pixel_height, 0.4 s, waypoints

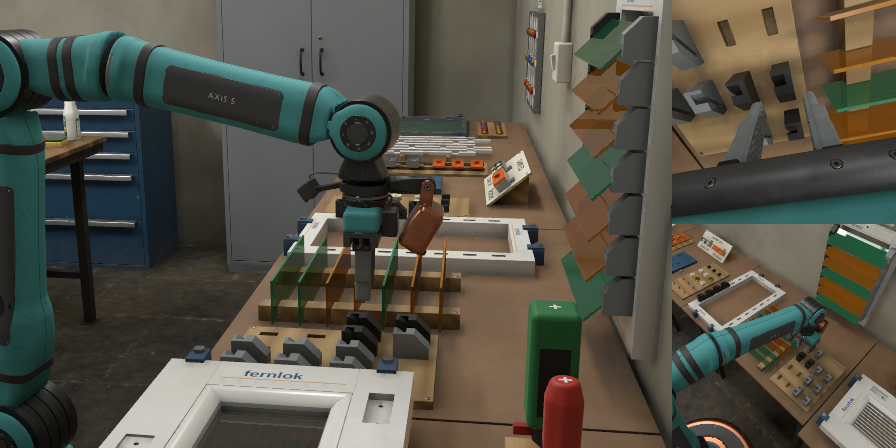R 38 390 1121, 0 100 1, 15 -1 99, 38. Base. Camera 483, 0 26 97, 100 1 0

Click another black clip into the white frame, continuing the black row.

R364322035499500500500 B500500500
